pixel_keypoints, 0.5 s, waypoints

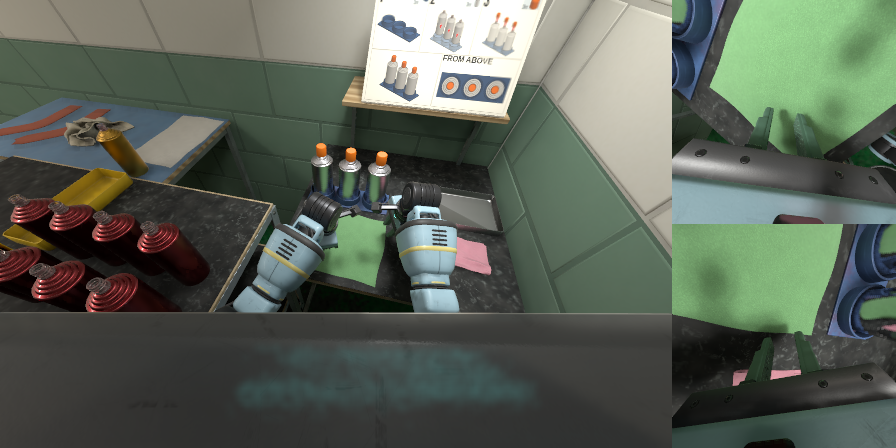R 169 14 740, -15 37 92, -18 -92 34, 30. L -24 43 716, 4 34 94, 17 92 -34, 30. Base. Camera 637, 0 -63 -78

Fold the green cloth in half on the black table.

R567482500554516500550494500 L488500499493531499490508499 B500503522
